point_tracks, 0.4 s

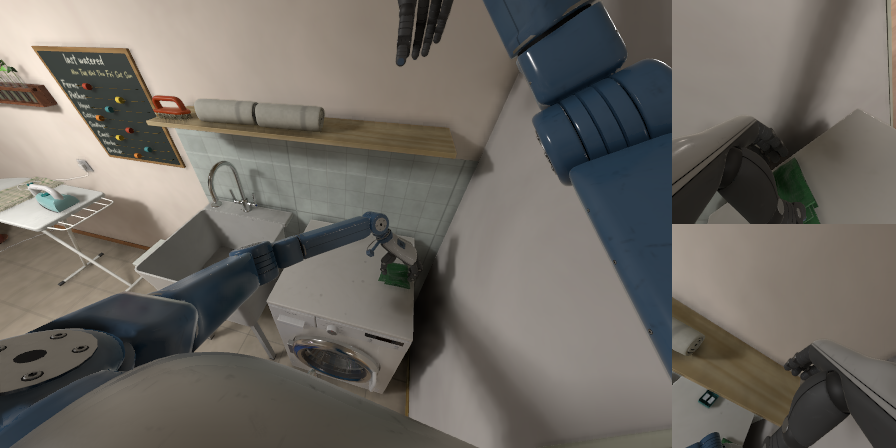R 167 -407 535, 0 75 66, 34 -62 70, 136, tips 21 -16 175, 30 148 177, 6 149 178, -18 150 173, -40 147 146. L 260 211 951, 2 74 67, -96 -17 21, 84, tips 21 -14 177, 30 -119 178, 6 -119 178, -18 -120 173, -39 -121 155. Camera 869, 0 -75 -67
0: (417.4, -22.3, 0.456)
1: (400.8, 55.2, 0.480)
2: (408.9, 49.2, 0.590)
3: (0.021, -0.016, 0.175)
4: (0.030, 0.148, 0.177)
5: (0.006, 0.149, 0.178)
6: (-0.018, 0.150, 0.173)
7: (-0.040, 0.147, 0.146)
10: (401.6, 254.6, 0.870)
11: (384.0, 270.3, 0.962)
12: (409.1, 275.6, 0.940)
13: (0.021, -0.014, 0.177)
14: (0.030, -0.119, 0.178)
15: (0.006, -0.119, 0.178)
16: (-0.018, -0.120, 0.173)
17: (-0.039, -0.121, 0.155)

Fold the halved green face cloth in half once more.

0: (418.0, -21.8, 0.456)
1: (401.3, 55.6, 0.481)
2: (409.3, 49.5, 0.591)
10: (401.6, 254.6, 0.871)
11: (382.1, 269.9, 0.964)
12: (411.2, 276.0, 0.939)
13: (0.021, -0.005, 0.177)
14: (0.030, -0.127, 0.178)
15: (0.006, -0.128, 0.178)
16: (-0.018, -0.128, 0.173)
17: (-0.039, -0.130, 0.154)
